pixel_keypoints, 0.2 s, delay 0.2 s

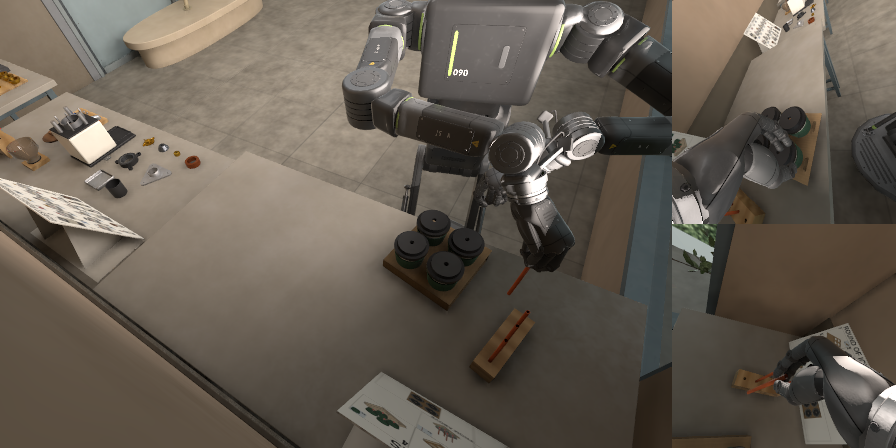R 366 63 651, 9 63 78, 48 66 -58, 1, tips 15 37 124, 24 54 125, 6 52 125, -10 40 64, -22 39 58. L 381 -59 853, 9 61 78, 100 -3 -9, 26, tips 15 -27 125, 24 -67 125, 6 -68 125, -10 -40 66, -22 -39 59. Base. Camera 847, -9 -62 -78

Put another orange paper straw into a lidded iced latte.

R657444583639505569645511575t500502499i500499500m500500500r500500500l500500500 L687450402681505412656506413t500500500i500500500m500500500r500500500l500500500 B500500500
